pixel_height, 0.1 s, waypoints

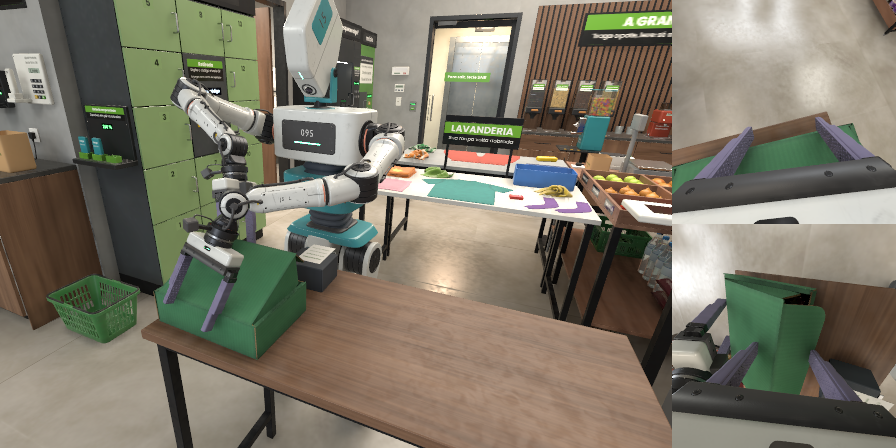R -247 402 872, 9 92 -38, 41 32 86, 94. L -316 479 676, -38 88 -29, -84 -20 51, 114. Base. Camera 558, 1 36 93, 100 -2 0

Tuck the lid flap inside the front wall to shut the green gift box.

R238244153496500501499 L188311077501500499501 B500500500
